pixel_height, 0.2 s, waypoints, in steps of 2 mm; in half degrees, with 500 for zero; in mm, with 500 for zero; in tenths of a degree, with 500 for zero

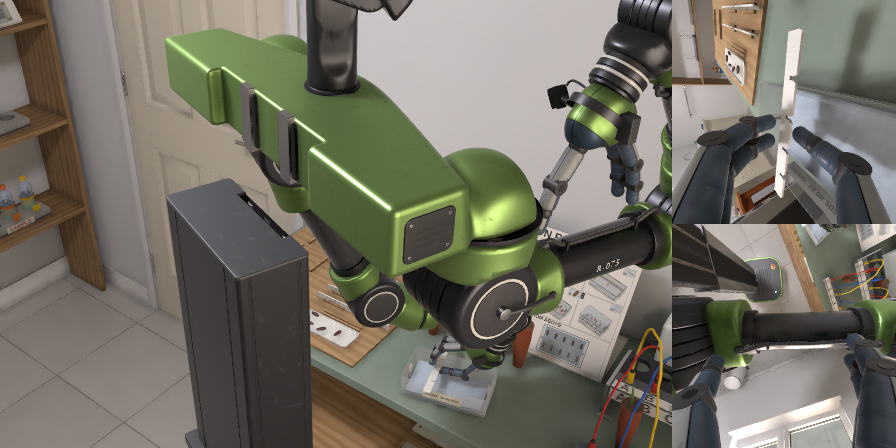R 297 483 802, 0 100 0, 85 0 53, 126, tips 0 -75 146, 12 74 147, -12 74 147. L 236 1218 1326, -73 61 31, 57 79 -24, 18, tips 0 18 146, 12 -17 146, -12 -17 147. Base. Camera 2128, 0 54 84, 100 0 0

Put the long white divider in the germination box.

L440363455500500500490t500495500i500504500m500505500 B500500500
